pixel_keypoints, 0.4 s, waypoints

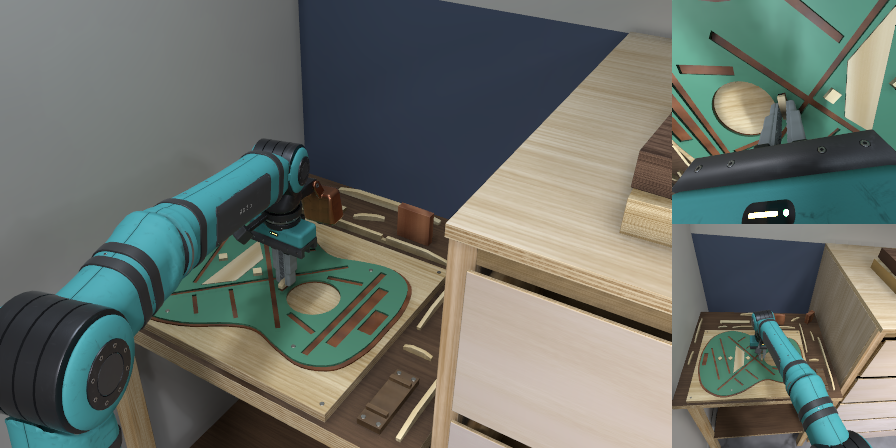R -90 93 1298, 1 83 56, -83 -30 47, 9. Camera 822, -2 -83 -56

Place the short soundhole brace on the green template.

R446500504454585505445580502
